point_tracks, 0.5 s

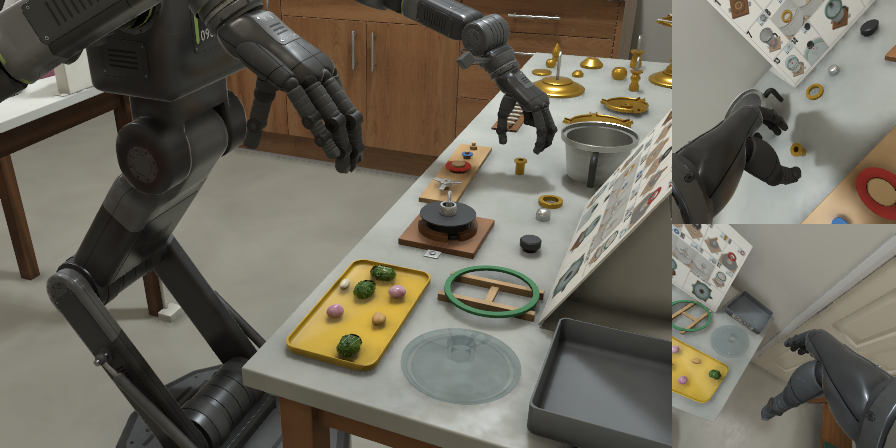R -36 -80 739, 3 89 46, 90 18 -40, 96, tips 15 -12 123, 21 106 124, 4 106 125, -13 107 122, -28 104 102. L 368 -163 1432, 3 89 45, -76 -28 59, 62, tips 15 -8 125, 23 -86 125, 6 -85 125, -10 -41 66, -22 -39 60. Base. Camera 584, -3 -89 -46
0: (294.2, 26.0, 0.684)
1: (251.9, 137.3, 0.762)
2: (351.6, 152.6, 0.716)
3: (0.015, -0.012, 0.123)
4: (0.021, 0.106, 0.124)
5: (0.004, 0.106, 0.125)
6: (-0.013, 0.107, 0.122)
7: (-0.028, 0.104, 0.102)
10: (525.9, 82.0, 1.377)
11: (501.7, 136.8, 1.456)
12: (539.3, 145.6, 1.408)
13: (0.015, -0.008, 0.125)
14: (0.023, -0.086, 0.125)
15: (0.006, -0.085, 0.125)
16: (-0.010, -0.041, 0.066)
17: (-0.022, -0.039, 0.060)
base: (0.000, 0.000, 0.000)

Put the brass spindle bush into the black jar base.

0: (294.0, 26.0, 0.684)
1: (251.7, 137.2, 0.762)
2: (351.4, 152.6, 0.716)
10: (525.2, 94.0, 1.386)
11: (503.4, 148.4, 1.462)
12: (536.3, 156.4, 1.419)
13: (0.015, -0.012, 0.125)
14: (0.023, -0.080, 0.125)
15: (0.006, -0.080, 0.125)
16: (-0.010, -0.040, 0.065)
17: (-0.021, -0.039, 0.059)
